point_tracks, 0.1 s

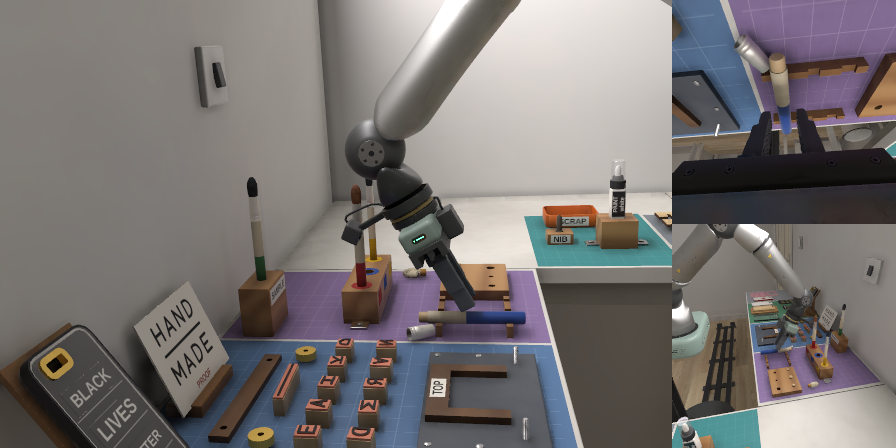R 167 93 892, 53 84 12, 19 -26 95, 28. Base. Camera 374, -7 -97 -25
0: (416.0, 216.8, 0.877)
1: (462.9, 301.0, 0.869)
2: (463.5, 287.7, 0.915)
base: (0.000, 0.000, 0.000)

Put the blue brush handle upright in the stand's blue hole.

0: (416.8, 231.7, 0.882)
1: (463.3, 315.7, 0.874)
2: (463.9, 301.7, 0.920)
